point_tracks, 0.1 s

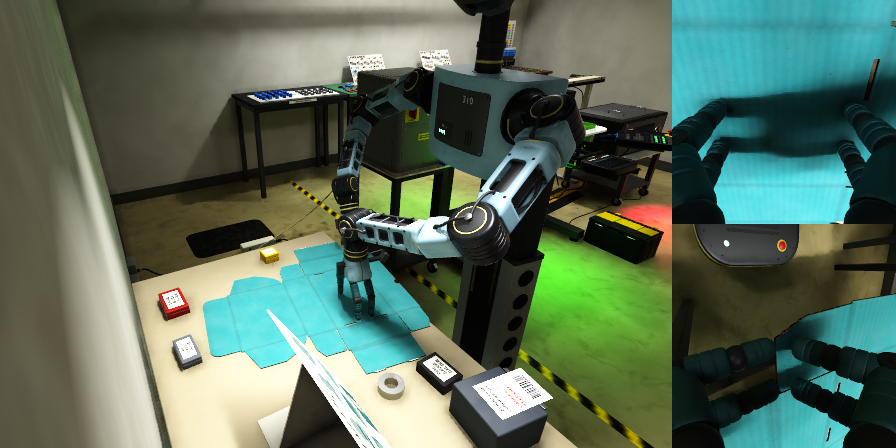R 69 97 1329, 18 98 1, 32 -5 -95, 10, tips 19 -13 109, 19 13 109, -19 13 109, -19 -12 108. L 50 197 1090, 1 89 46, 36 42 -83, 95, tips 19 57 131, 19 -55 131, -19 -57 131, -19 57 131. Base. Camera 689, -1 -89 -46
0: (350.0, 216.4, 1.327)
1: (354.9, 253.6, 1.343)
2: (358.4, 253.8, 1.314)
3: (0.019, -0.013, 0.109)
4: (0.019, 0.013, 0.109)
5: (-0.019, 0.013, 0.109)
6: (-0.019, -0.012, 0.108)
10: (354.6, 259.7, 1.035)
11: (363.6, 312.1, 1.043)
12: (345.8, 286.7, 1.138)
13: (0.019, 0.057, 0.131)
14: (0.019, -0.055, 0.131)
15: (-0.019, -0.057, 0.131)
16: (-0.019, 0.057, 0.131)
base: (0.000, 0.000, 0.000)

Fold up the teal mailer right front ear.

0: (350.2, 217.3, 1.322)
1: (355.3, 254.6, 1.338)
2: (358.7, 254.9, 1.309)
6: (-0.019, -0.014, 0.110)
10: (355.1, 263.0, 1.039)
11: (364.2, 315.7, 1.045)
12: (346.0, 289.5, 1.143)
13: (0.019, 0.056, 0.132)
14: (0.019, -0.057, 0.131)
15: (-0.019, -0.054, 0.131)
16: (-0.019, 0.053, 0.133)
